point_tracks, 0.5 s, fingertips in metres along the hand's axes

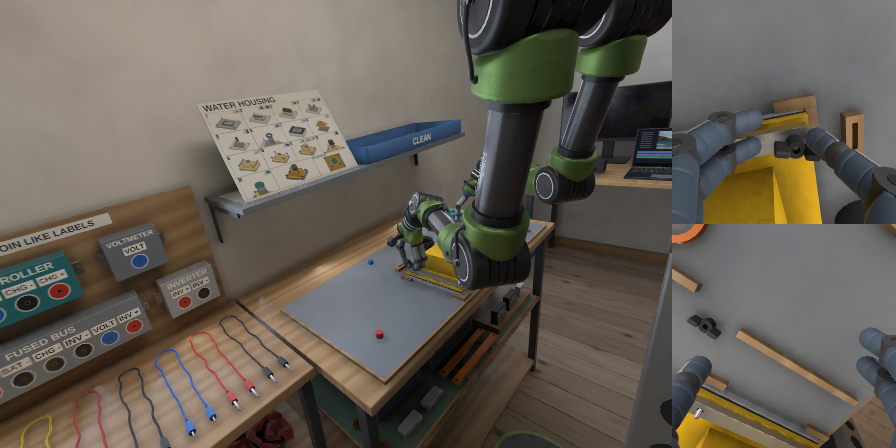R 537 -28 1224, 15 93 34, 98 -9 -19, 110, tips 0 -64 145, 12 63 147, -12 63 147. L 241 129 1024, 11 90 42, -45 -33 83, 32, tips 0 25 146, 12 -24 147, -12 -24 147. Base. Camera 586, -16 -92 -35
0: (473.8, 185.6, 1.183)
1: (456.2, 217.2, 1.237)
2: (491.9, 214.1, 1.212)
3 thumb: (0.000, -0.064, 0.145)
4 index: (0.012, 0.063, 0.147)
5 middle: (-0.012, 0.063, 0.147)
10: (409.0, 229.8, 0.974)
11: (404.4, 259.4, 1.046)
12: (414.8, 266.4, 1.003)
13 thumb: (0.000, 0.025, 0.146)
14 index: (0.012, -0.024, 0.147)
15 middle: (-0.012, -0.024, 0.147)
base: (0.000, 0.000, 0.000)

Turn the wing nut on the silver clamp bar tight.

0: (473.9, 185.6, 1.182)
1: (456.2, 217.1, 1.236)
2: (492.0, 214.0, 1.211)
3 thumb: (0.000, -0.065, 0.146)
4 index: (0.012, 0.062, 0.146)
5 middle: (-0.012, 0.062, 0.146)
10: (418.5, 227.7, 0.978)
11: (413.2, 257.2, 1.051)
12: (424.0, 264.1, 1.008)
